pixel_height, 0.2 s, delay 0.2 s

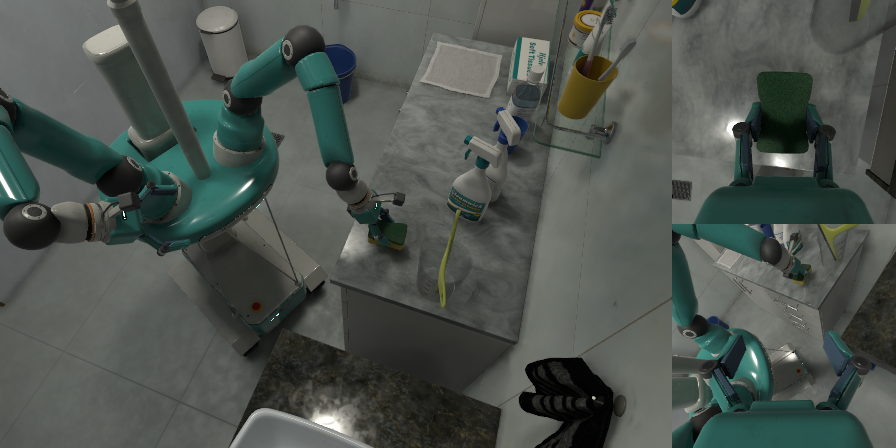R -313 674 445, 71 56 42, 28 32 -90, 96. L 96 979 588, 48 87 -13, -26 0 -97, 52. Camera 1044, -3 85 53, 100 4 0

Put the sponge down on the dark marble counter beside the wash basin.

R181216370 L385229078500500500498
